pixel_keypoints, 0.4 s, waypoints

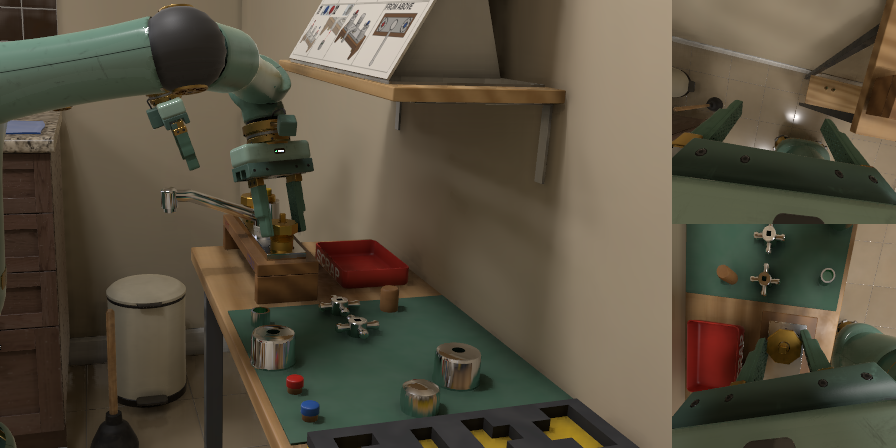R -77 4 1097, 17 99 -2, -79 12 -60, 45. L -290 -131 1491, 29 90 34, 29 25 -92, 110. Base. Camera 385, 4 -97 -25

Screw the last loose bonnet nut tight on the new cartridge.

R427382493462494512431509491 L331314500 B500500500
